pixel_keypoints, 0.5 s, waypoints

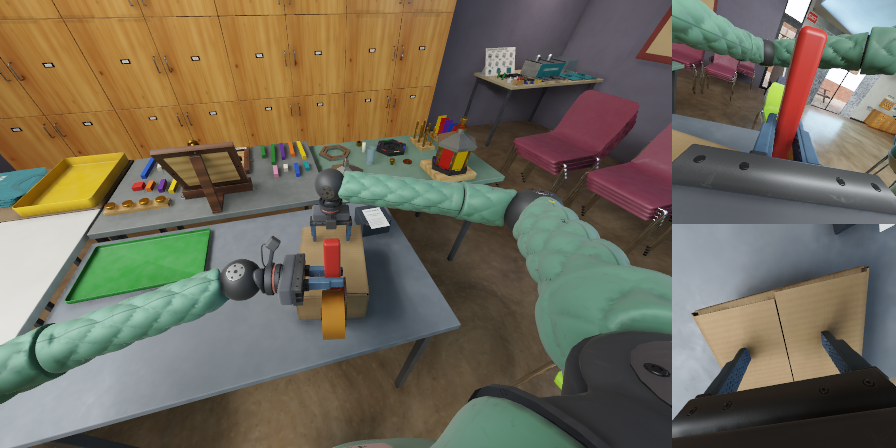R -16 43 840, 0 73 68, 100 -2 3, 99. L 4 115 552, 100 -2 3, 3 55 -83, 22. Base. Camera 751, 0 -73 -68

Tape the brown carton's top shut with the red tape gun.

R494479506475521505514520505 L445566535498571550498561516 B500500500
